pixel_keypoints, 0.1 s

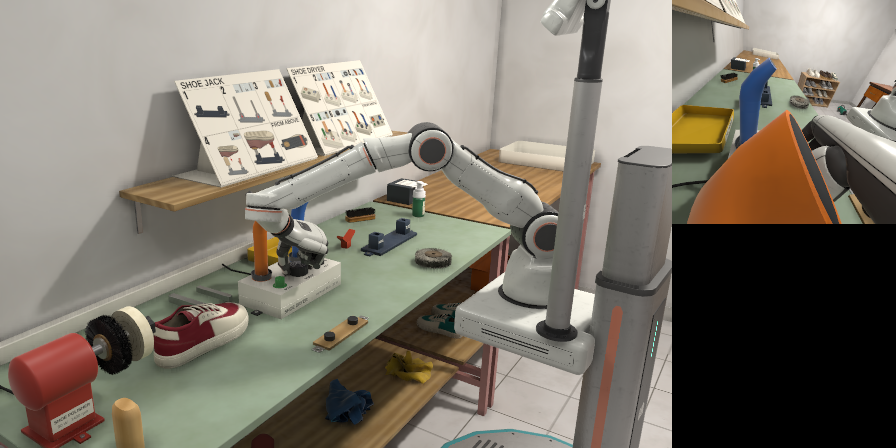R -102 116 1723, -15 76 63, 88 -20 44, 30, tips 21 30 177, 21 101 178, 9 63 90, -14 59 80, -31 59 73. Base. Camera 762, 0 -95 -32

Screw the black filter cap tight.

R467514499456564502469559499t500499500i500501500m500499502r500500502l500499502
